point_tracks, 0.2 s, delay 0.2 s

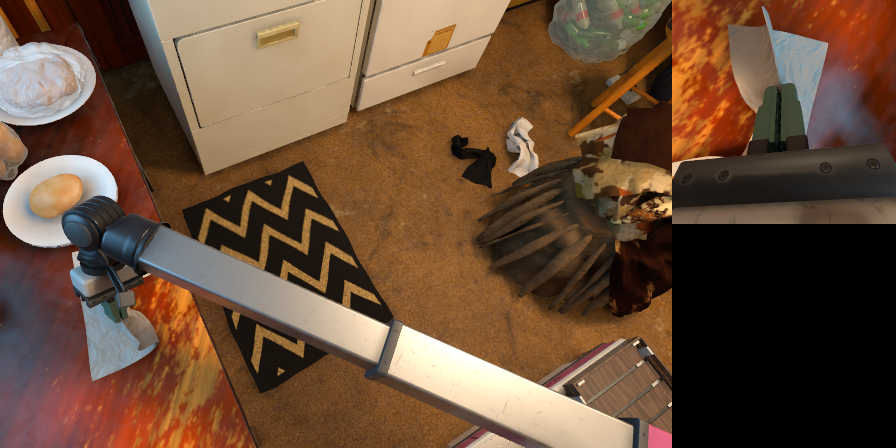R -399 158 758, -8 87 49, -62 34 -71, 2. Camera 1641, 10 -43 -90
0: (102.0, 254.8, 0.700)
1: (120.6, 307.1, 0.766)
2: (108.6, 313.0, 0.751)

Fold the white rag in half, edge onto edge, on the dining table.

0: (107.5, 268.2, 0.746)
1: (113.0, 321.0, 0.799)
2: (102.4, 325.3, 0.783)
